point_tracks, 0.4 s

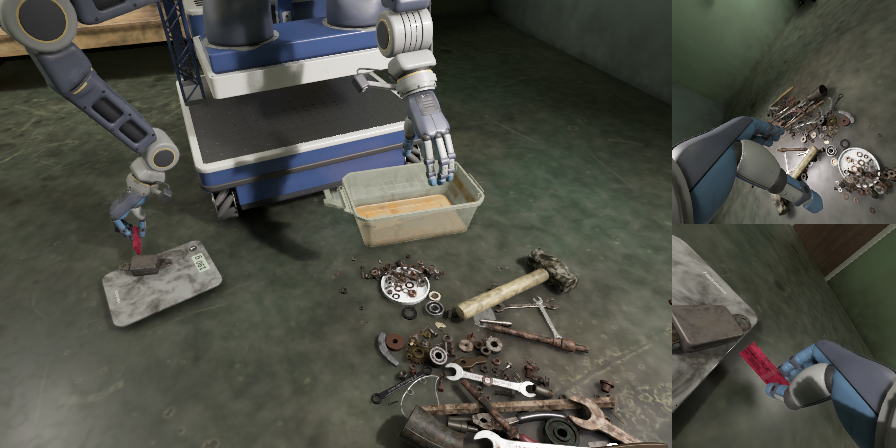R -465 25 1001, 5 78 62, -91 29 -29, 3, tips 14 29 104, 17 45 106, 4 45 105, -11 38 102. L 143 -101 736, 5 78 63, -35 -57 74, 81, tips 13 10 103, 18 -89 104, 3 -89 105, -11 -90 102. Camera 666, -5 -78 -62
0: (115.7, 190.8, 0.927)
1: (139.7, 232.1, 1.005)
2: (129.2, 235.1, 0.998)
3: (0.014, 0.029, 0.104)
4: (0.017, 0.045, 0.106)
5: (0.004, 0.045, 0.105)
6: (-0.011, 0.038, 0.102)
10: (425.2, 96.0, 0.660)
11: (405.3, 150.5, 0.773)
12: (434.5, 178.5, 0.698)
13: (0.013, 0.010, 0.103)
14: (0.018, -0.089, 0.104)
15: (0.003, -0.089, 0.105)
16: (-0.011, -0.090, 0.102)

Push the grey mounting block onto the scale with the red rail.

0: (117.3, 193.4, 0.924)
1: (140.4, 235.1, 1.001)
2: (131.3, 237.8, 0.995)
3: (0.016, 0.045, 0.098)
4: (0.017, 0.034, 0.101)
5: (0.004, 0.040, 0.103)
10: (425.2, 96.0, 0.661)
11: (405.3, 150.6, 0.773)
12: (434.6, 178.6, 0.698)
